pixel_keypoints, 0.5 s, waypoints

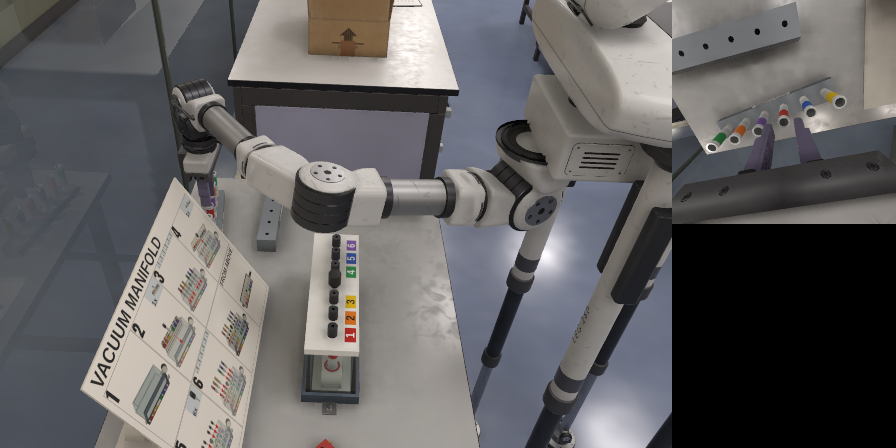R -271 -60 1186, -3 77 64, -3 64 -77, 28. Base. Camera 827, 3 -77 -64

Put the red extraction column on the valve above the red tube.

R367406521376465520371486520 B500500500
